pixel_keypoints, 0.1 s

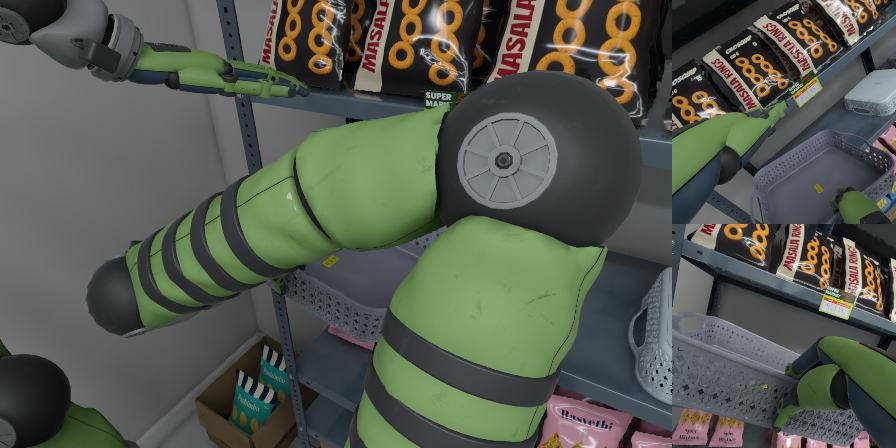R -77 84 664, 25 44 86, 69 -71 16, 0, tips 11 31 146, 22 43 142, 5 47 145. L -129 -85 563, 26 73 63, -73 57 -37, 31, tips 62 -122 85, 27 -162 112, 4 -173 119. Camera 606, -7 -85 -52

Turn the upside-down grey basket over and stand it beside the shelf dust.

R449524556482581540491566538t504536494i494480487m500488493 L349255500375413498412379501t501500500i500500500m500500500
